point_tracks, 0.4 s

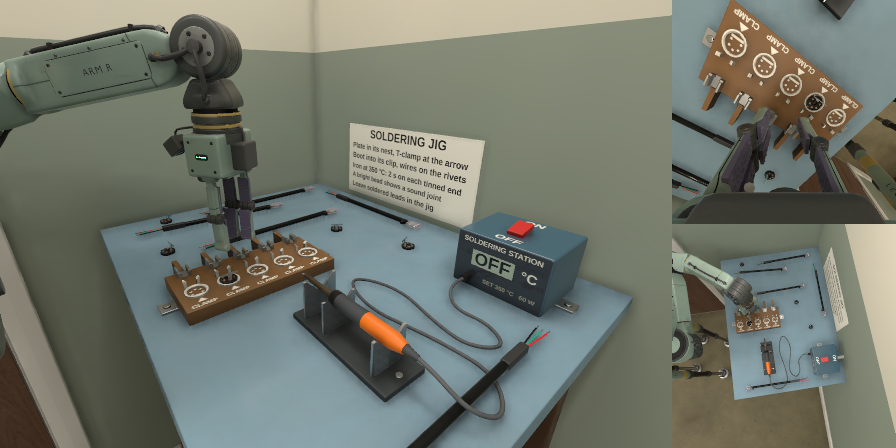R -157 12 520, 0 93 38, -29 36 -89, 36. Base. Camera 283, 0 -92 -38
0: (220.1, 150.9, 0.474)
1: (240.1, 224.4, 0.544)
2: (219.3, 238.7, 0.495)
base: (0.000, 0.000, 0.000)

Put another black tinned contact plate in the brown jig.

0: (222.7, 151.2, 0.496)
1: (246.1, 222.5, 0.563)
2: (217.7, 234.2, 0.521)
